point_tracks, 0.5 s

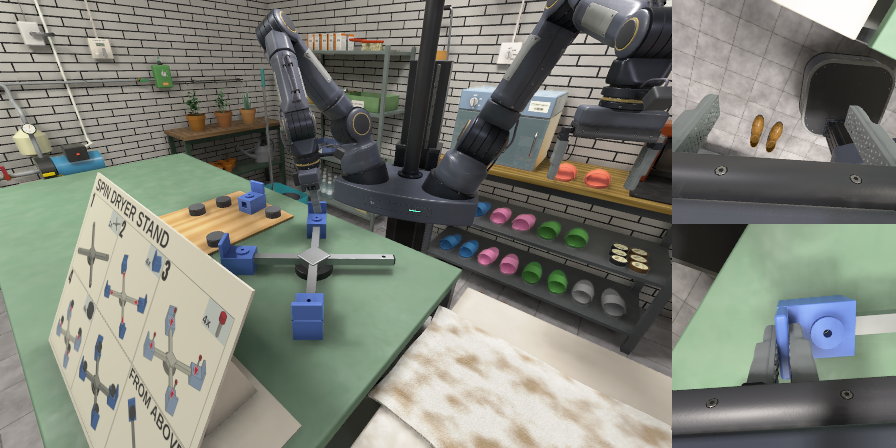R -52 -46 841, 16 86 48, 2 48 -88, 8. L 470 -86 555, -2 88 48, -92 -21 34, 110. Base. Camera 1250, 2 -88 -48
0: (307.6, 165.4, 0.783)
1: (316.6, 204.2, 0.853)
2: (316.2, 208.6, 0.828)
10: (620.6, 107.3, 0.497)
11: (548.7, 171.1, 0.576)
12: (633.6, 182.0, 0.533)
base: (0.000, 0.000, 0.000)

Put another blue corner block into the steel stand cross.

0: (307.7, 165.4, 0.782)
1: (316.7, 203.4, 0.857)
2: (316.2, 209.5, 0.823)
